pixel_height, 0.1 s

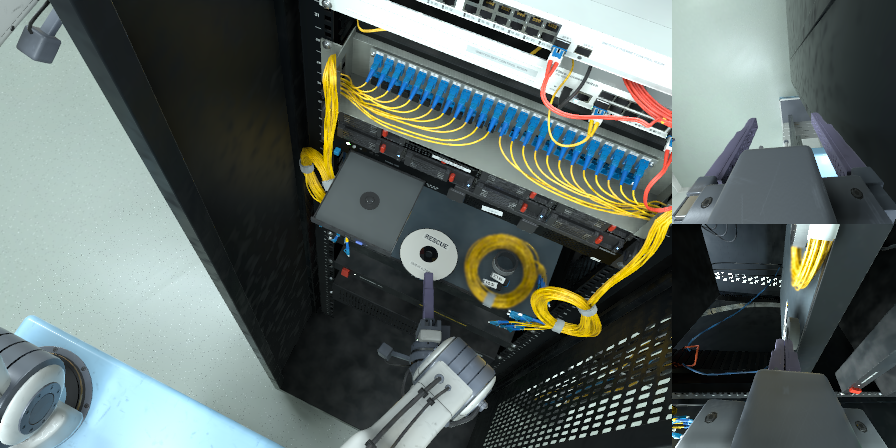R 188 1192 388, 7 9 99, -1 100 -9, 0. L -218 591 427, 0 100 0, 90 0 -44, 80. Camera 1219, 0 92 39, 100 0 0

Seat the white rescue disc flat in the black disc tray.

R429279051499500500499 L143083629
